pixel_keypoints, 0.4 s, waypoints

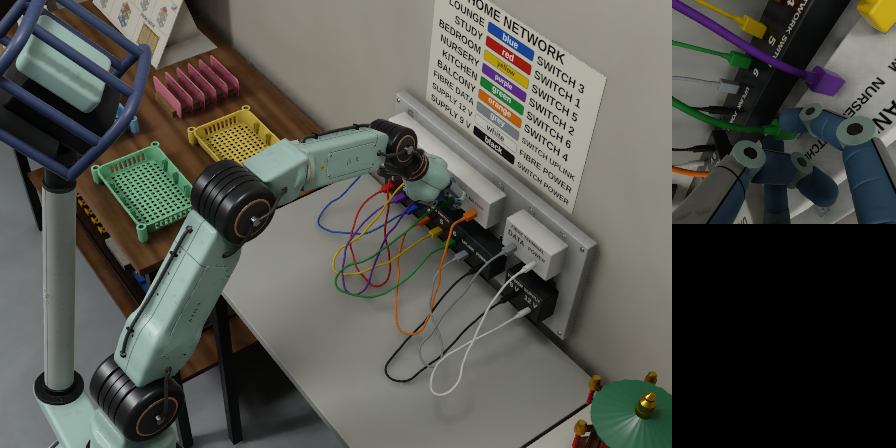R 223 -47 1816, 51 38 77, 67 -74 -7, 20, tips 0 28 102, 12 -3 142, -12 -3 142. Base. Camera 1465, 1 -72 -70

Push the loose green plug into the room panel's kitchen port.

R591422504610470504622451504t500500500i476501488m523500488
